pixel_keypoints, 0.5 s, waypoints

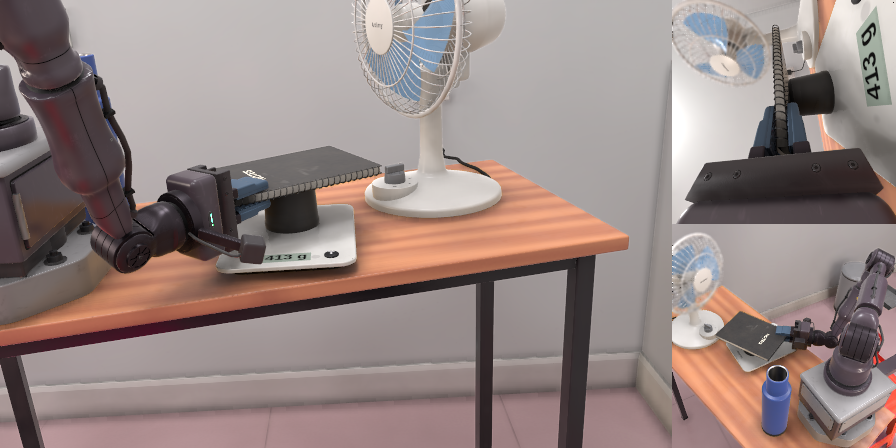R -103 -37 820, 64 -31 70, 7 93 35, 13. Camera 330, -7 -94 -34

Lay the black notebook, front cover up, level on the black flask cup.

R336499500413417494418492507
